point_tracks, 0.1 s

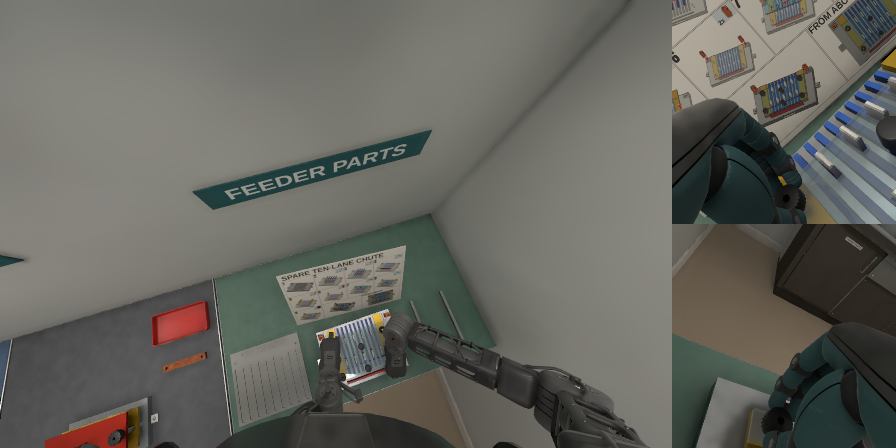R 199 470 816, 0 36 93, 3 93 -36, 17, tips 15 31 124, 24 63 125, 6 63 124, -10 40 61. L -6 436 830, 0 35 94, 4 94 -35, 17, tips 15 -30 125, 24 -61 126, 6 -63 125, -10 -41 64. Base. Head 0 69. Camera 992, 0 -36 -93
0: (401.0, 364.8, 0.705)
1: (391.5, 352.0, 0.823)
2: (392.8, 364.0, 0.810)
3: (0.015, 0.031, 0.124)
4: (0.024, 0.063, 0.125)
5: (0.006, 0.063, 0.124)
6: (-0.010, 0.040, 0.061)
10: (333.0, 351.7, 0.718)
11: (333.5, 352.0, 0.824)
12: (333.1, 340.3, 0.837)
13: (0.015, -0.030, 0.125)
14: (0.024, -0.061, 0.126)
15: (0.006, -0.063, 0.125)
16: (-0.010, -0.041, 0.064)
base: (0.000, 0.000, 0.000)
head: (0.000, 1.201)

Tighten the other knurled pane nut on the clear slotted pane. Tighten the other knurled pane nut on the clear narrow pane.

0: (401.1, 365.0, 0.704)
1: (391.9, 354.6, 0.820)
2: (392.5, 361.7, 0.812)
3: (0.016, 0.046, 0.120)
4: (0.023, 0.055, 0.123)
5: (0.006, 0.057, 0.122)
6: (-0.010, 0.040, 0.059)
10: (332.9, 351.7, 0.718)
11: (333.2, 349.6, 0.827)
12: (333.1, 342.8, 0.834)
13: (0.016, -0.048, 0.119)
14: (0.022, -0.051, 0.123)
15: (0.006, -0.054, 0.122)
16: (-0.010, -0.040, 0.062)
head: (0.002, 1.198)
